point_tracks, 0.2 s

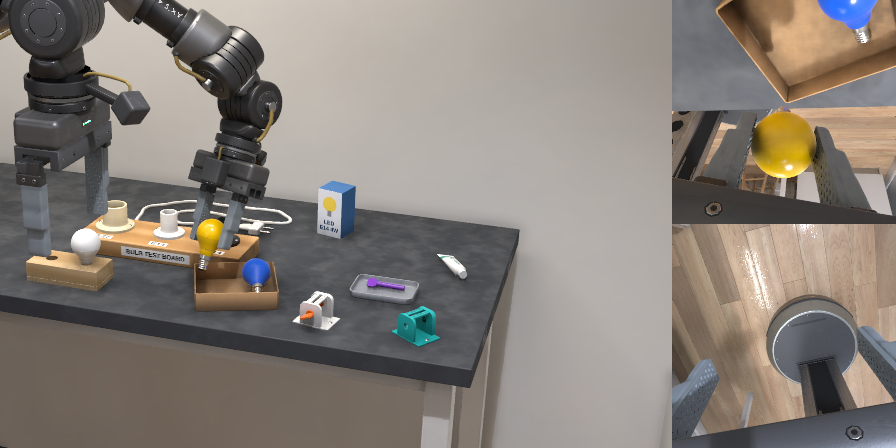R -268 -2 1125, -3 93 37, -27 34 -90, 110. L -185 19 1663, -28 96 2, 81 24 -53, 44. Camera 1541, 3 -93 -37
0: (62.0, 105.2, 1.081)
1: (98.3, 199.7, 1.184)
2: (35.8, 244.3, 1.067)
10: (232.7, 158.2, 1.661)
11: (226.9, 241.3, 1.646)
12: (194.5, 230.7, 1.679)

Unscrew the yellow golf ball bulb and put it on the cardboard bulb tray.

0: (61.7, 104.9, 1.082)
1: (98.0, 199.4, 1.184)
2: (35.5, 243.9, 1.067)
10: (232.4, 166.9, 1.666)
11: (225.4, 249.4, 1.652)
12: (195.4, 239.4, 1.683)
